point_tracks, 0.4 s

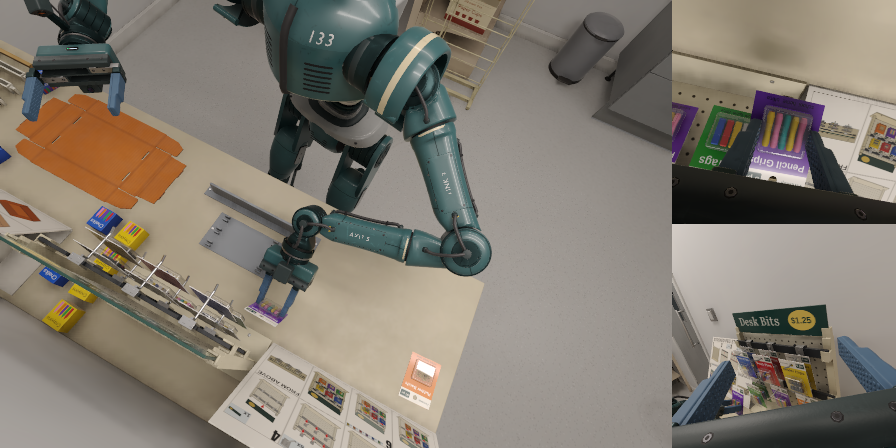R -420 -184 550, 17 90 -39, -98 12 -16, 110. L -139 176 757, -41 87 25, 88 45 -11, 49. Base. Camera 878, 9 -40 -91
0: (80.6, 54.4, 0.597)
1: (115.9, 105.3, 0.560)
2: (26.4, 110.8, 0.540)
10: (292.8, 256.6, 0.727)
11: (285.3, 310.5, 0.753)
12: (258.4, 295.6, 0.761)
base: (0.000, 0.000, 0.000)

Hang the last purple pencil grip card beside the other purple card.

0: (80.7, 54.4, 0.597)
1: (116.0, 105.3, 0.560)
2: (26.5, 110.8, 0.540)
10: (273.0, 244.4, 0.759)
11: (260.3, 300.3, 0.751)
12: (235.0, 286.3, 0.758)
